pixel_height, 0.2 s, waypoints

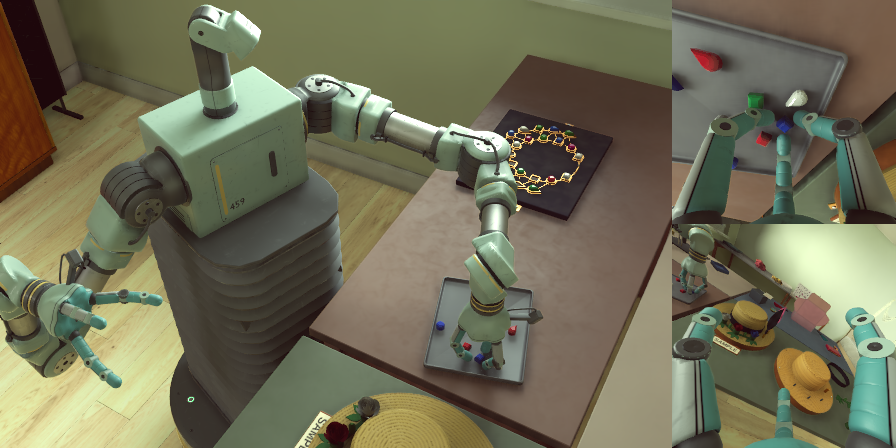R -389 929 764, 90 7 -44, -44 -5 -90, 142, tips 0 -82 147, 71 41 147, -71 41 147. L 209 1203 906, 0 100 0, 45 1 -89, 27, tips 0 21 146, 19 -11 146, -19 -11 146. Base. Camera 1222, -4 68 73, 100 6 0

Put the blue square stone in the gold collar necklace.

R122333293 L479355018500500500493t500496500i496502500m503502500 B500500500
